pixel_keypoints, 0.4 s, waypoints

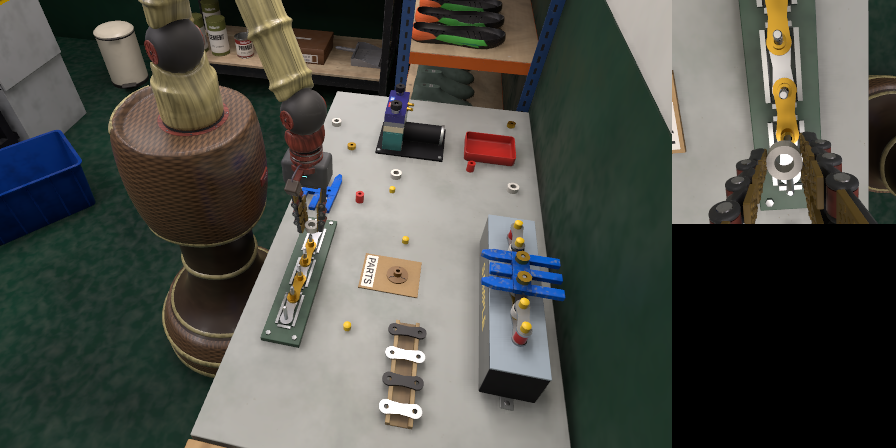R -54 -6 1018, 1 70 72, -97 -17 18, 28. Base. Camera 1623, 0 -70 -72

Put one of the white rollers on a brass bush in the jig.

R471451519478510520468509515 B500500500
